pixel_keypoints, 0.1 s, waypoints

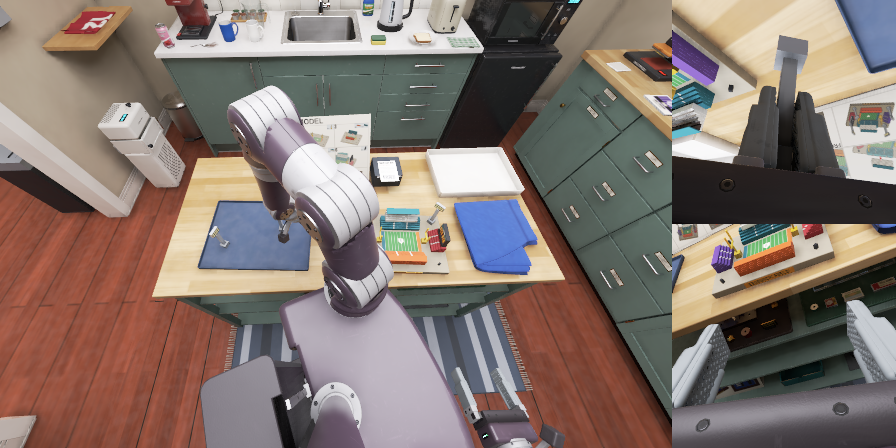R 326 350 572, -7 -59 81, 98 11 17, 94. L -64 -19 831, 35 13 93, -71 -61 35, 15. Base. Head 67 60. Camera 862, 1 -51 -86

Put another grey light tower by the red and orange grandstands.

R673825499617724500661725500 L489485479501491479505498485 B501500500 E499500
